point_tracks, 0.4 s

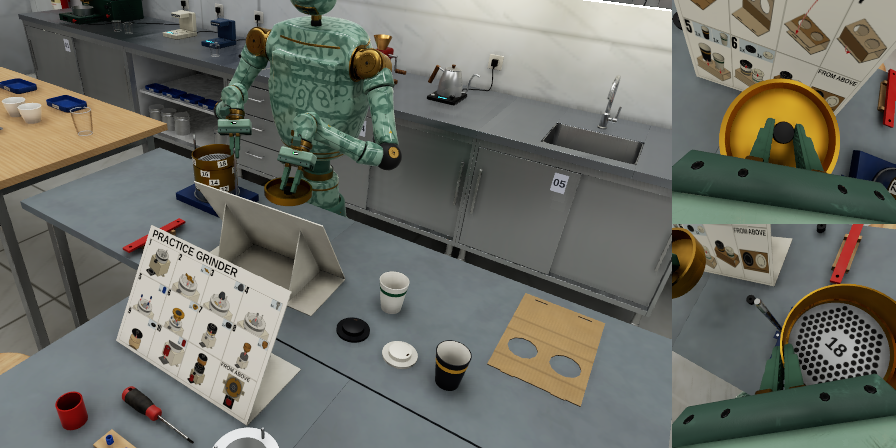R -353 -242 1806, 1 100 -4, -100 1 -2, 4. L -149 -113 1619, -28 96 -6, -92 -25 31, 27. Base. Camera 939, 5 -85 -52
0: (233.9, 119.7, 1.811)
1: (237.4, 153.8, 1.806)
2: (230.5, 153.8, 1.806)
10: (298.4, 150.6, 1.627)
11: (280.8, 185.2, 1.626)
12: (294.0, 188.6, 1.612)
base: (0.000, 0.000, 0.000)

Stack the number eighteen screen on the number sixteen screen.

0: (236.2, 122.3, 1.816)
1: (237.4, 156.3, 1.811)
2: (231.6, 156.1, 1.810)
10: (298.6, 150.4, 1.627)
11: (282.2, 185.4, 1.625)
12: (292.7, 188.1, 1.613)
